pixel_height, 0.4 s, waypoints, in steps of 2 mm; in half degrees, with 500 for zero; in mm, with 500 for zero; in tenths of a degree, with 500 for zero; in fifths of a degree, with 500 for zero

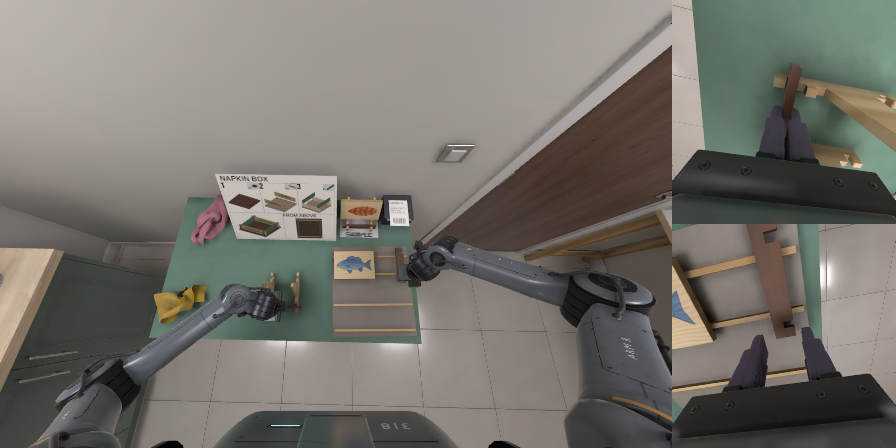R 258 881 131, 0 100 0, 100 0 -1, 43. L -208 911 25, 0 100 0, -1 0 100, 8. Base. Head 0 69. Camera 1801, 0 93 36, 100 0 0

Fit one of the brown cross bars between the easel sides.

R404276460500499500500 L279307440500501500492 B500500500 E501500
